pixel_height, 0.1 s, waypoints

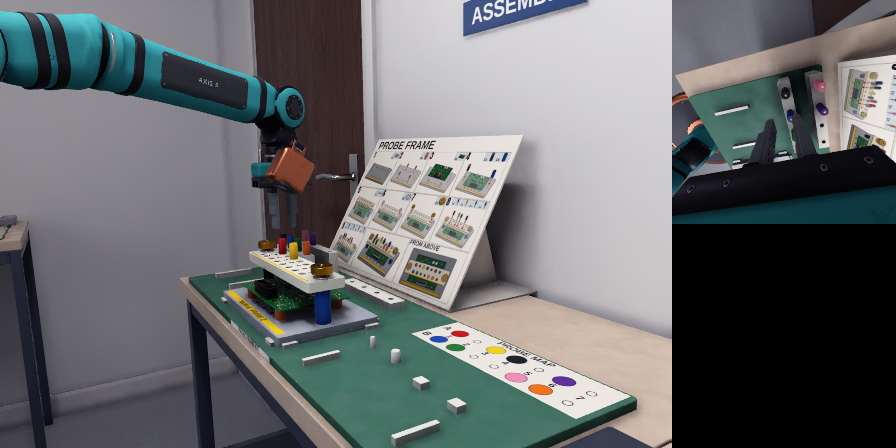R -110 158 1034, 1 100 -1, 88 0 47, 23. Camera 265, -1 16 99, 100 3 0

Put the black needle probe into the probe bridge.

R282222101501499501500
